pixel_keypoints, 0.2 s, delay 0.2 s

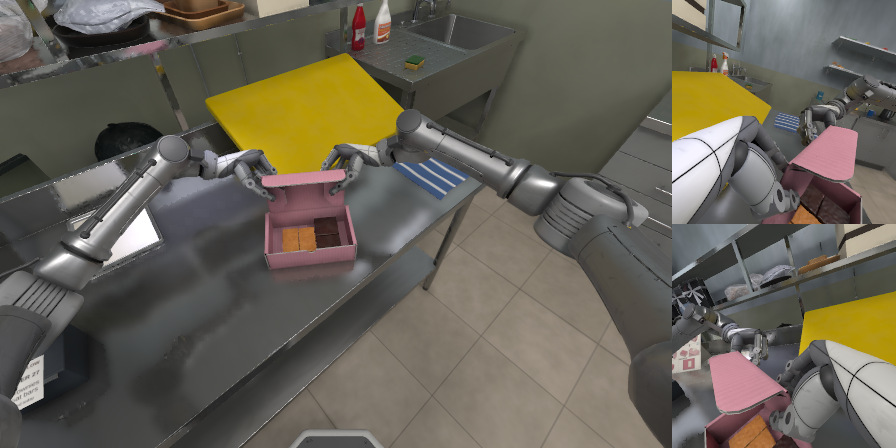R -25 -100 725, -64 75 15, -65 -64 41, 16, tips 14 24 133, 26 59 136, 8 52 134, -11 46 60. L -140 -90 714, 73 63 27, -45 74 -50, 15, tips 13 -19 134, 18 -54 135, 7 -48 69, -10 -45 62. Base. Head 0 49. Camera 1479, 0 -66 -75

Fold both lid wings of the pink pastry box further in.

R529384490507454480488432496t499490500i500521498m499524499r500497507 L395398482430462476443438491t499511499i498477500m500500508r500501506 B500500500 E501500
